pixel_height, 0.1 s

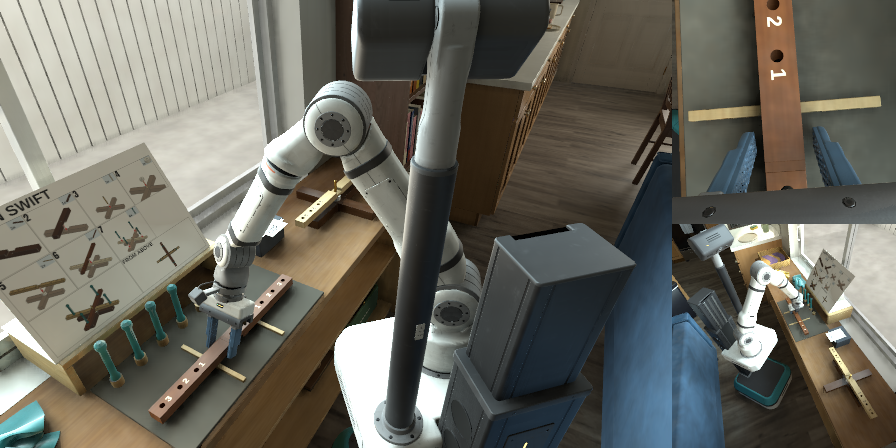R -257 741 602, -19 91 -36, -88 0 48, 50. Base. Camera 773, 0 57 82, 100 1 0

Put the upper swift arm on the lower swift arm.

R221345032500500500460 B500500500
